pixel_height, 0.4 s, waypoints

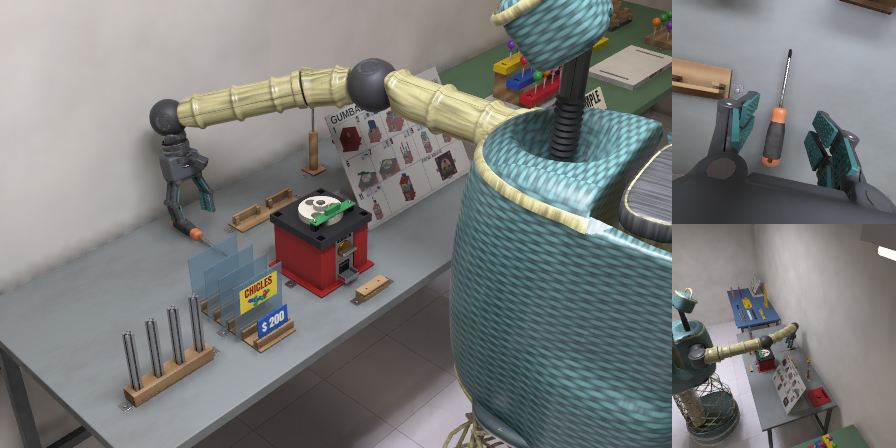R -345 1109 1732, 18 96 -21, -77 0 -64, 70. Base. Camera 1191, 0 55 83, 100 0 0

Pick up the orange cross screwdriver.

R189211072500484499500 B500500500
